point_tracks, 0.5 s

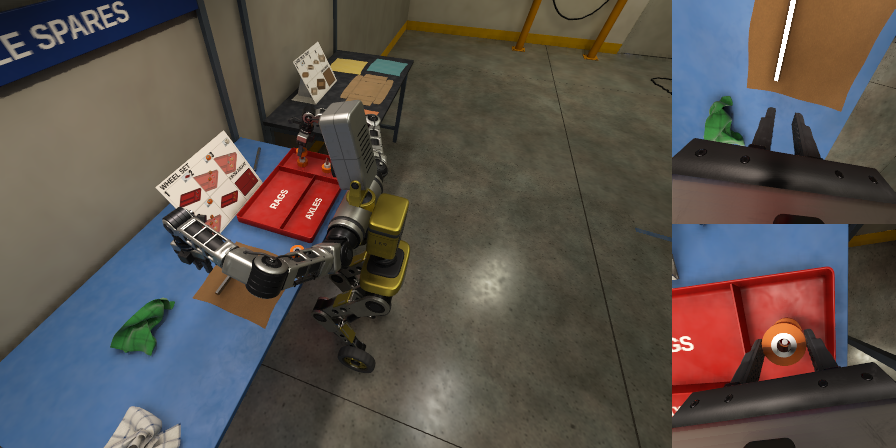R -175 -374 1573, -25 61 76, 25 -72 65, 55. L -411 134 964, 0 67 74, 94 26 -24, 25. Base. Camera 1005, 0 -68 -74
0: (304.7, 129.8, 1.482)
1: (298.3, 153.7, 1.549)
2: (303.0, 145.4, 1.598)
10: (189.8, 241.8, 0.875)
11: (209.3, 268.1, 0.959)
12: (197.4, 263.9, 0.969)
base: (0.000, 0.000, 0.000)

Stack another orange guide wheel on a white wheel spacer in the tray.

0: (304.7, 132.2, 1.492)
1: (298.8, 155.4, 1.561)
2: (302.9, 148.1, 1.605)
10: (189.9, 241.9, 0.875)
11: (209.3, 268.1, 0.959)
12: (197.4, 264.0, 0.969)
